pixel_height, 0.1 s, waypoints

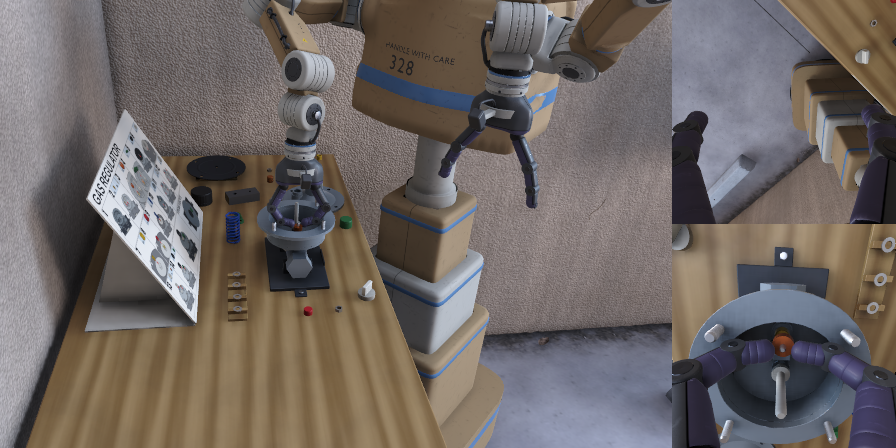R -44 603 1039, 0 99 -11, -99 -2 -16, 12, tips 0 -15 130, 0 13 131. L 256 394 840, 0 100 0, -78 0 62, 126, tips 0 75 146, 0 -74 147. Base. Camera 714, 3 49 87, 100 -5 0

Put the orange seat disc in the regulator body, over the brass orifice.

R296227108479499493488t500504498i500494497 L486183320500500500500 B500499501
